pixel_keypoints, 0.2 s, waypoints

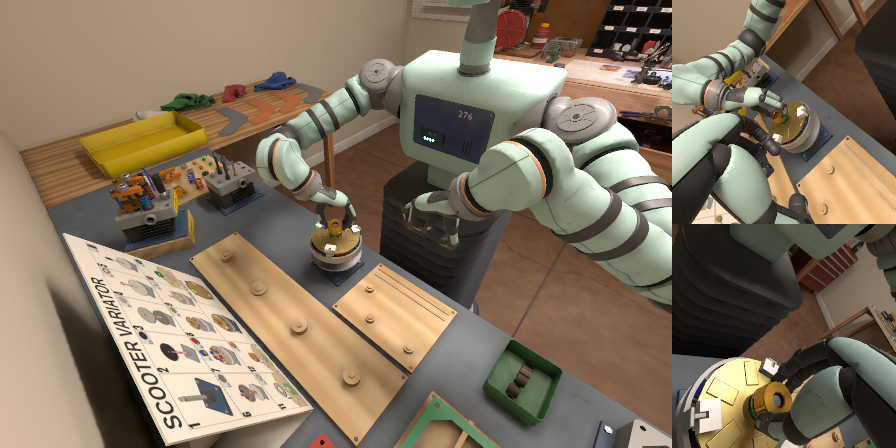R -1 0 682, 3 75 66, 100 -5 0, 27, tips 13 18 104, 20 58 105, 5 58 105. L 155 23 513, 4 75 66, 72 44 -54, 28, tips 13 -11 91, 13 -68 92, 5 -37 62. Base. Camera 580, -4 -75 -66

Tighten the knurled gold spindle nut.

R496432500492497507505502491t500512497i499496499m500497500 L603429500601527503579510497t500500500i500500500m500500500 B500500500
